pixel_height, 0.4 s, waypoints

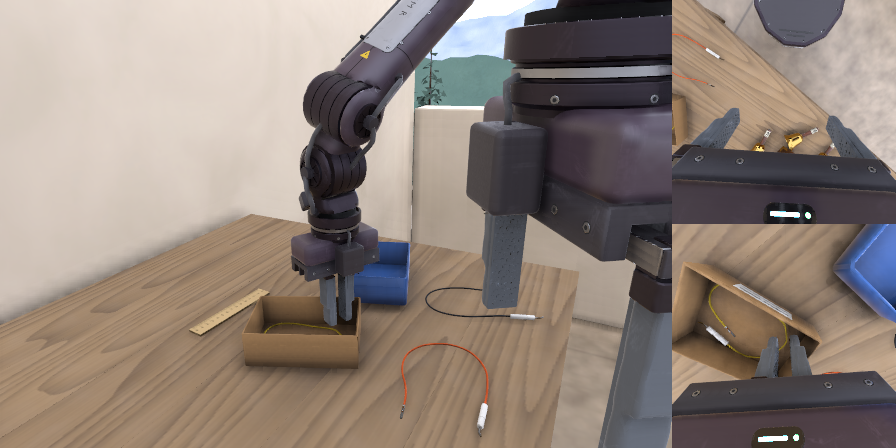R -9 331 543, 0 100 -1, 86 1 52, 14. L 106 140 194, 0 100 0, 8 0 -100, 110. Camera 374, -1 34 94, 100 3 0

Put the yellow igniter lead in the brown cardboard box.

R335260122500500500500 L550343233500500500500
